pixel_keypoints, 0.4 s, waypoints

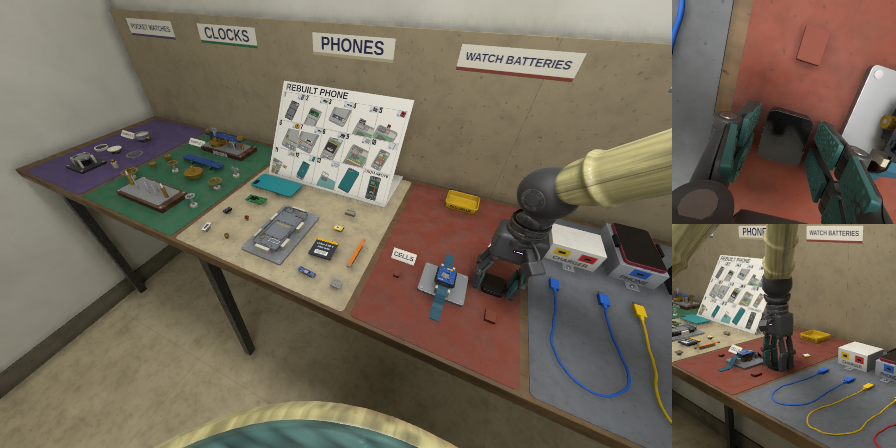R 346 124 606, 0 75 66, -90 -29 34, 56. Base. Camera 515, 0 -75 -67

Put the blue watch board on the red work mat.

R684516480 B500500500
